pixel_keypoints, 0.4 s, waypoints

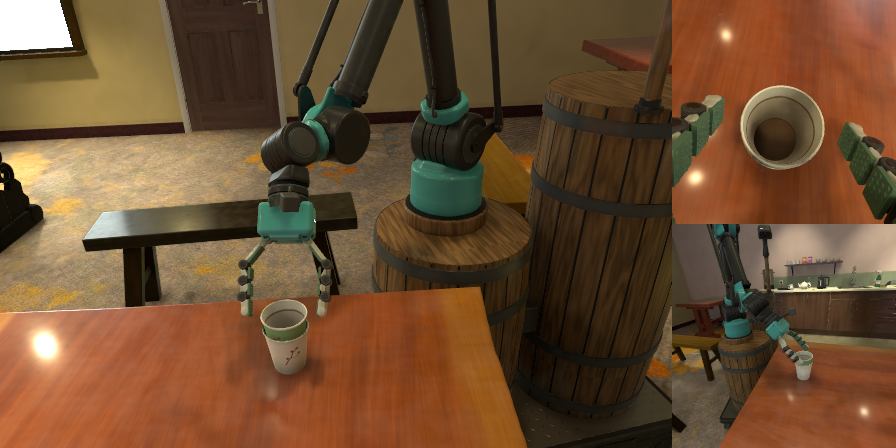R -77 128 745, -1 97 -25, -100 1 9, 98. Camera 560, -5 -88 -47

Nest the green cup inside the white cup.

R449450514485562516409563515
